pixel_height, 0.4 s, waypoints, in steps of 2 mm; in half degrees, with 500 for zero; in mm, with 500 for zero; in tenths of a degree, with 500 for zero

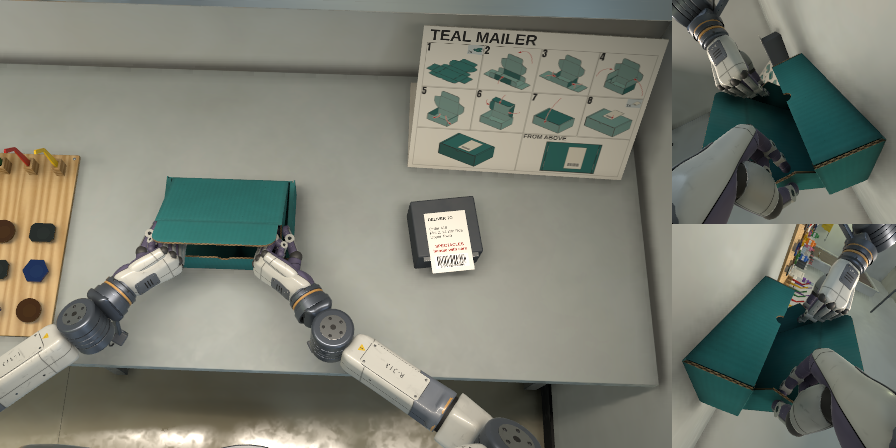R -95 1264 447, 8 22 97, -99 -9 10, 0, tips 16 40 123, 18 52 124, 7 45 63, -10 42 56, -22 42 51. L -299 1265 455, -1 23 97, -100 8 -3, 7, tips 16 -31 123, 16 -60 125, 6 -45 65, -10 -41 58, -22 -40 52. Base. Camera 2201, 0 94 34, 100 0 0

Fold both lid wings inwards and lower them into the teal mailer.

R280230468500500500500t502515494i501488495m500500500r500500500l501500500 L162233469500500500505t500502501i499495501m500500506r500501506l501500506 B500500500
